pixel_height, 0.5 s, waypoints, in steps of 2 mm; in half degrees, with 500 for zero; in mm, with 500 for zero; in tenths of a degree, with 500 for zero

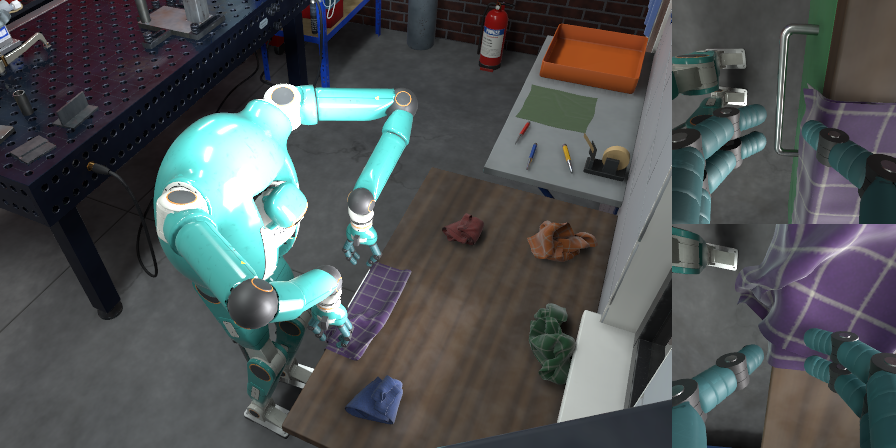R -67 1275 873, 1 100 0, 97 -1 -26, 30, tips 0 -24 146, 12 23 146, -12 23 147. L 23 1278 1148, 0 100 0, 90 0 -43, 26, tips 0 22 146, 12 -21 147, -12 -21 147. Base. Camera 2078, -3 70 71, 100 4 0

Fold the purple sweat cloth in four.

R323323434500500500510t500495500i500505500m500505500 L359240432500500500510t500505500i500495500m500495500 B500500500
